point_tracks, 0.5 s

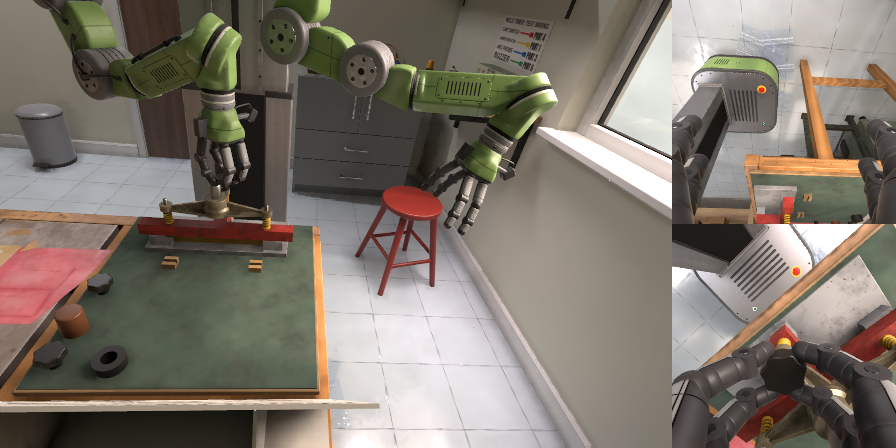R -235 -94 730, -12 83 55, 82 40 -42, 13, tips 19 -15 145, 18 14 145, -18 11 144, -18 -12 144. L 230 -39 754, -48 75 45, 11 56 -82, 126, tips 18 74 147, 18 -74 147, -18 -74 147, -18 74 147. Base. Camera 487, 12 -83 -55
0: (218.7, 121.1, 0.665)
1: (217.0, 175.2, 0.737)
2: (227.7, 180.6, 0.724)
3: (0.019, -0.015, 0.145)
4: (0.018, 0.014, 0.145)
5: (-0.018, 0.011, 0.144)
6: (-0.018, -0.012, 0.144)
10: (479.2, 158.3, 0.700)
11: (455.3, 224.0, 0.694)
12: (430.8, 188.7, 0.814)
13: (0.018, 0.074, 0.147)
14: (0.018, -0.074, 0.147)
15: (-0.018, -0.074, 0.147)
16: (-0.018, 0.074, 0.147)
base: (0.000, 0.000, 0.000)

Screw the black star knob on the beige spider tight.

0: (218.9, 121.0, 0.665)
1: (219.4, 173.3, 0.745)
2: (225.5, 182.2, 0.717)
3: (0.019, -0.021, 0.145)
4: (0.018, 0.020, 0.145)
5: (-0.018, 0.017, 0.144)
6: (-0.018, -0.018, 0.145)
10: (479.1, 158.3, 0.700)
11: (455.2, 223.9, 0.694)
12: (430.7, 188.6, 0.814)
